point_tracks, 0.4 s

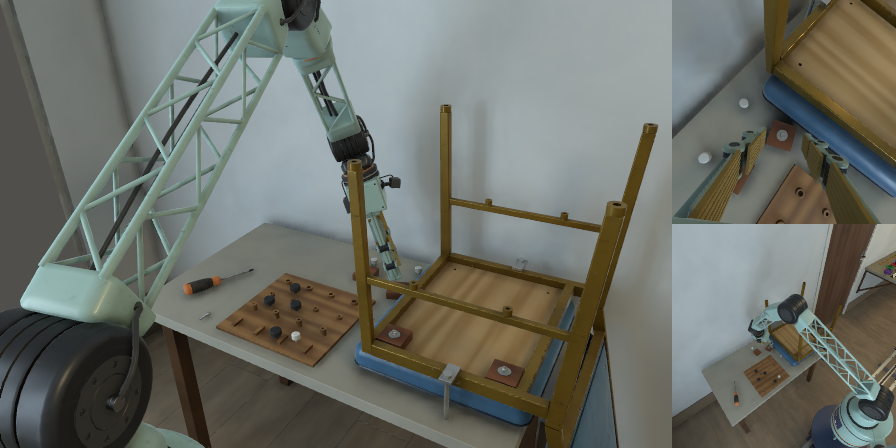R 145 103 1392, 35 89 29, -7 34 -94, 67. Base. Camera 803, -6 -89 -44
0: (376.6, 221.6, 1.357)
1: (391.3, 256.8, 1.433)
2: (392.3, 270.7, 1.351)
base: (0.000, 0.000, 0.000)

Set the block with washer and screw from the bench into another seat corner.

0: (384.2, 226.3, 1.347)
1: (398.0, 259.4, 1.430)
2: (392.7, 276.9, 1.354)
